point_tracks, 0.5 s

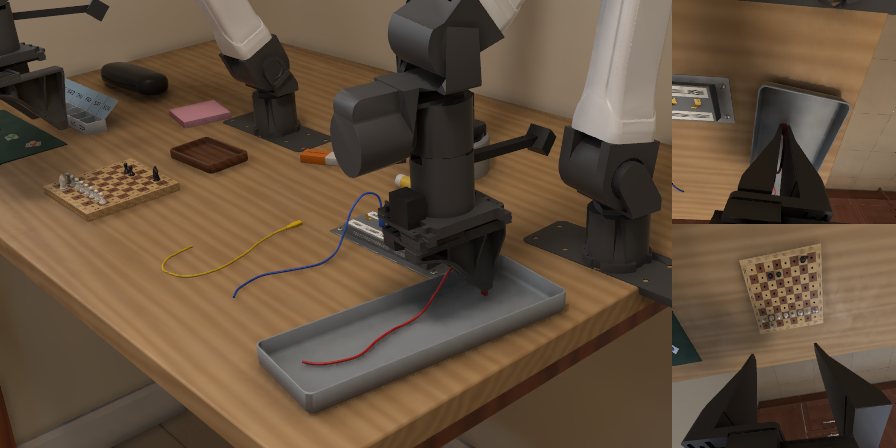R -356 -135 1205, 11 91 40, 64 24 -73, 75. L 142 51 938, 8 90 43, 51 33 -79, 7. Camera 481, -7 -90 -42
0: (23.7, 17.1, 1.157)
1: (30.6, 107.8, 1.240)
2: (63.8, 120.2, 1.171)
10: (480.2, 160.4, 0.887)
11: (491.3, 281.6, 0.927)
12: (473.7, 271.2, 0.949)

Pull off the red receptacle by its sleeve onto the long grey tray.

10: (480.8, 164.1, 0.889)
11: (498.6, 288.8, 0.922)
12: (467.9, 270.6, 0.959)
